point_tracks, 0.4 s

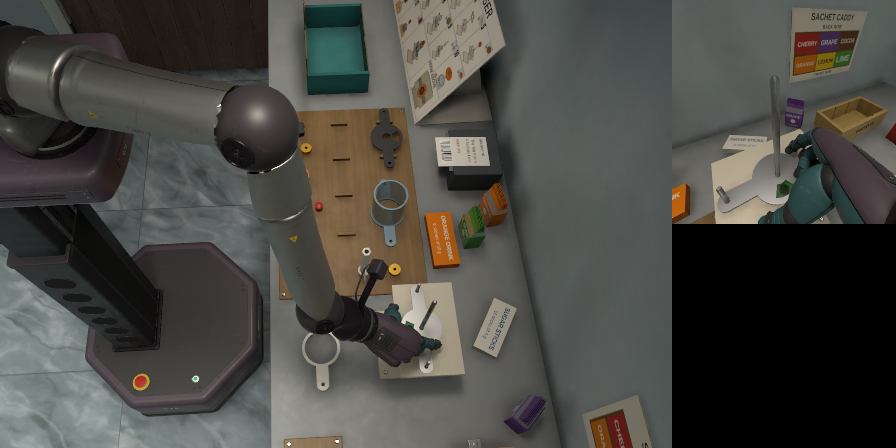R 146 188 1068, 38 -2 92, 74 61 -29, 59, tips 15 -4 125, 15 97 126, 6 43 74, -10 40 66, -22 39 59. Base. Camera 1163, 1 -44 -90
0: (395.9, 338.4, 0.957)
1: (397.8, 311.3, 1.080)
2: (431.4, 339.6, 1.057)
3: (0.015, -0.004, 0.125)
4: (0.015, 0.097, 0.126)
5: (0.006, 0.043, 0.074)
6: (-0.010, 0.040, 0.066)
7: (-0.022, 0.039, 0.059)
base: (0.000, 0.000, 0.000)

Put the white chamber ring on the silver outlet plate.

0: (339.2, 341.0, 0.950)
1: (350.1, 314.0, 1.072)
2: (381.1, 344.5, 1.048)
4: (0.015, 0.098, 0.126)
5: (0.006, 0.043, 0.073)
7: (-0.021, 0.039, 0.059)
